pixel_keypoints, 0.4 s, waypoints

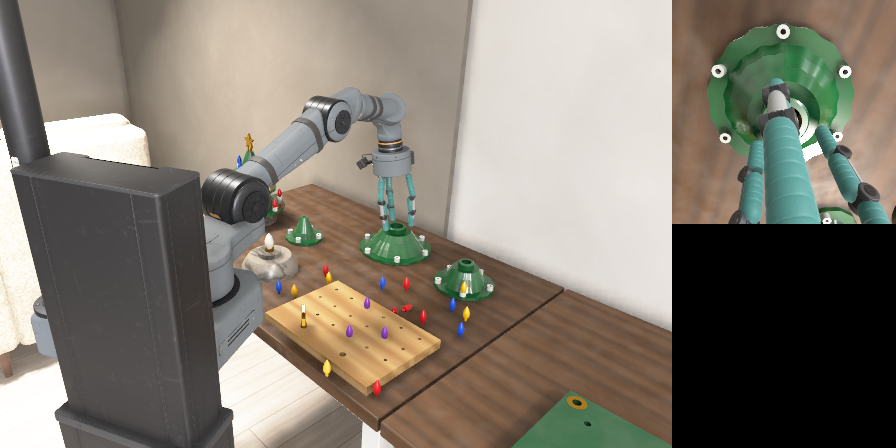R 164 -8 1434, 12 92 37, 18 34 -92, 65. Base. Camera 664, 1 -91 -41

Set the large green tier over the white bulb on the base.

R556437503555491503563507503
